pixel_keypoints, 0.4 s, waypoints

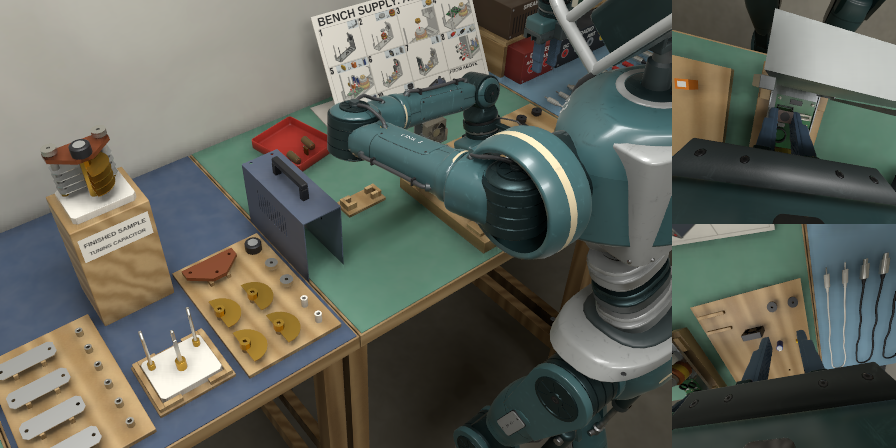R 463 -356 1629, 4 74 67, 83 -40 40, 35. L 302 -69 1454, 19 86 48, -82 41 -40, 18. Base. Camera 1001, -4 -74 -67

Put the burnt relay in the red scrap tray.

R714184500 L645362498646448501654442496
